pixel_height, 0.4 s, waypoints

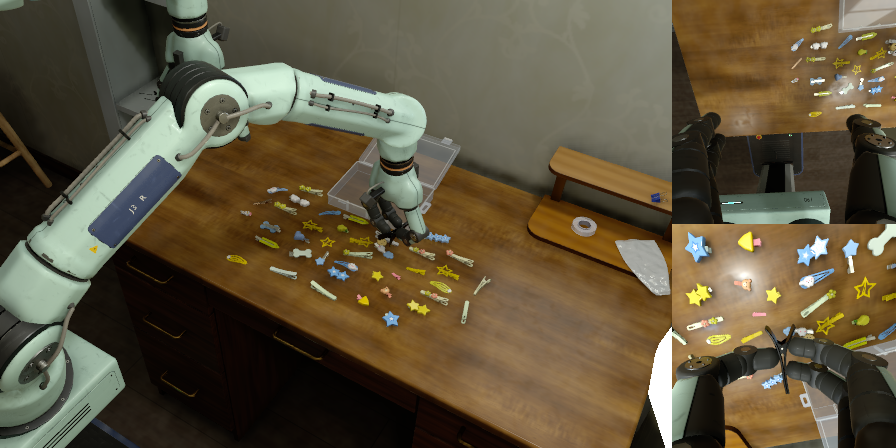R 122 926 974, 6 100 6, -62 -1 78, 8, tips 0 -17 158, 15 14 160, -15 13 160. L -246 731 1087, 0 100 0, 85 0 -53, 152, tips 0 92 177, 15 -91 178, -15 -91 178. Camera 997, 0 68 73, 100 0 0

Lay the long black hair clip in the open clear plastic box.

R383199070502486497496t500501499i500498499m500498500 L203115266
